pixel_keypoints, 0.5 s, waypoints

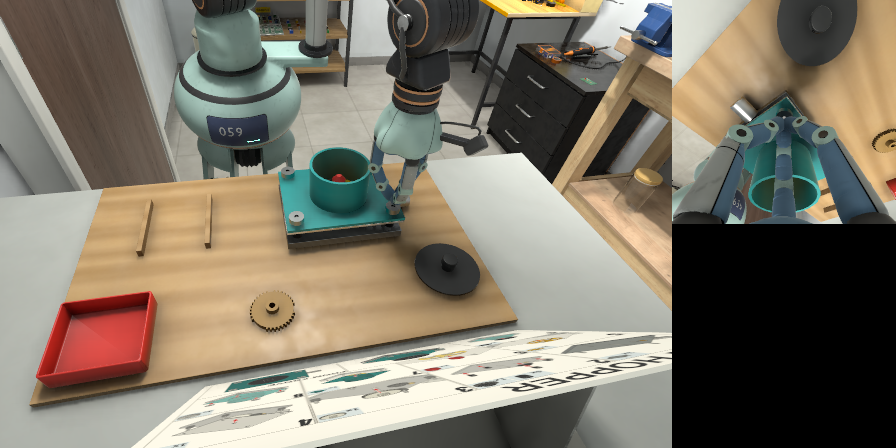R 93 -48 586, -5 71 70, -82 37 -44, 0, tips 0 -7 147, 5 3 148, -7 4 147. Base. Camera 470, 5 -70 -71

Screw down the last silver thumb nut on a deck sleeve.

R572355506556449510560462501t500505498i494496496m505497497 B500500500
